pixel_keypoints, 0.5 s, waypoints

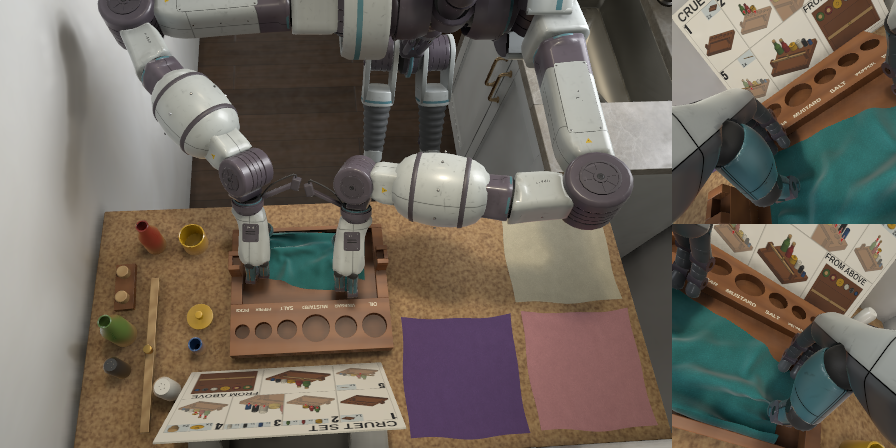R -170 77 1234, -2 31 95, -6 95 -31, 44, tips 22 26 153, 30 90 155, 6 90 155. L 18 110 1222, -3 43 90, -2 -90 43, 44, tips 21 -26 153, 30 -90 154, 6 -90 154. Base. Camera 1214, 3 -41 -91

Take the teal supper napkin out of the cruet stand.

R420527504t500500500i500501500m500499500 L509540500506548501507591499t500500500i500501500m500500500 B500500500
